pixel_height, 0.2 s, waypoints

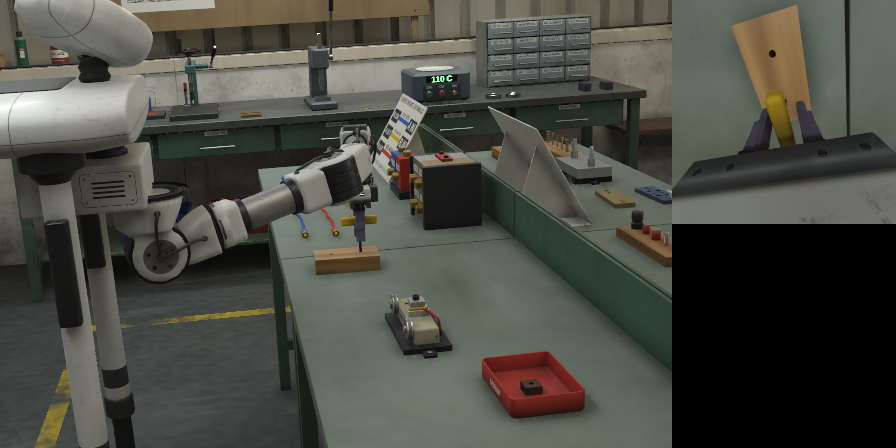R 24 595 2056, 0 100 -1, -8 1 100, 34. Base. Camera 675, -1 27 96, 100 5 0

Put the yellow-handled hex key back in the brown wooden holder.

R359229089500500500500 B500500500
